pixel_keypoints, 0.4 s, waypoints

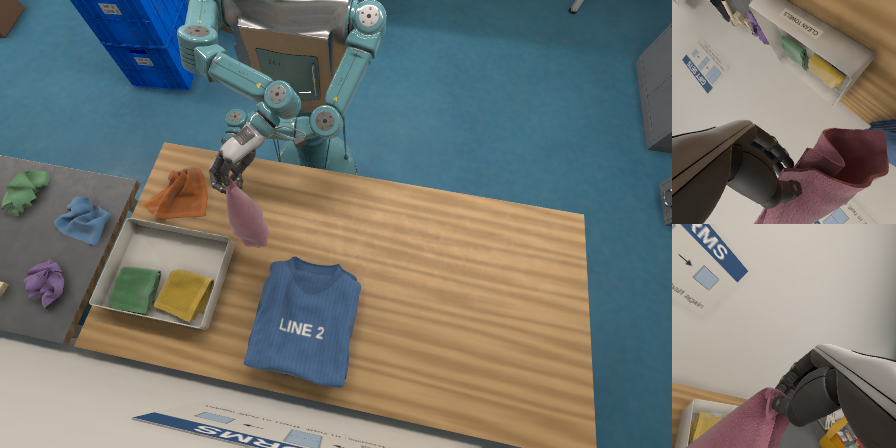R -251 -107 862, -39 64 66, -64 33 -70, 2, tips 14 42 122, 19 59 125, 4 60 125. L -299 -105 1054, 49 79 -37, 87 -46 18, 18, tips 15 -30 124, 21 -63 125, 4 -63 125. Base. Camera 1982, -1 -37 -93

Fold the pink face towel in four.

R405372500397430497392433503t505525487i501482492m501491495 L386399502406439501396445503t500501500i500499500m500500500 B500500500
